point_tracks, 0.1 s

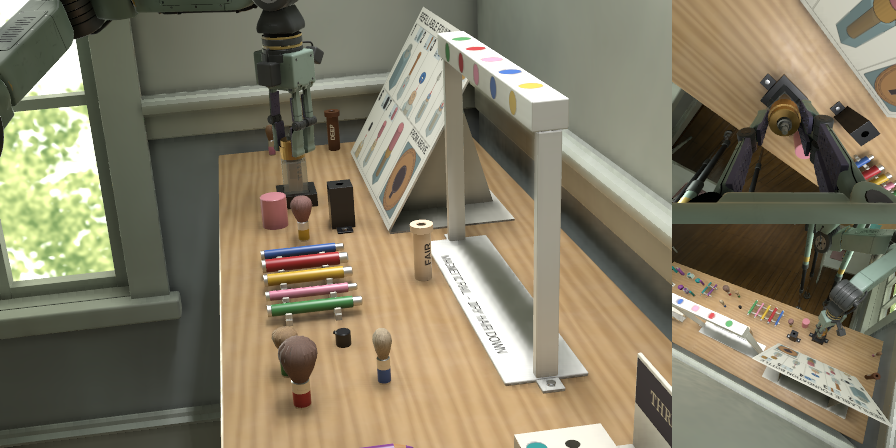R -73 -134 1512, 7 93 36, 77 18 -61, 38. Camera 517, -7 -93 -36
0: (283.5, 66.4, 1.469)
1: (276.9, 137.7, 1.530)
2: (303.6, 142.2, 1.494)

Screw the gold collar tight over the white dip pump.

0: (283.5, 66.5, 1.469)
1: (280.6, 137.1, 1.531)
2: (299.9, 142.8, 1.493)
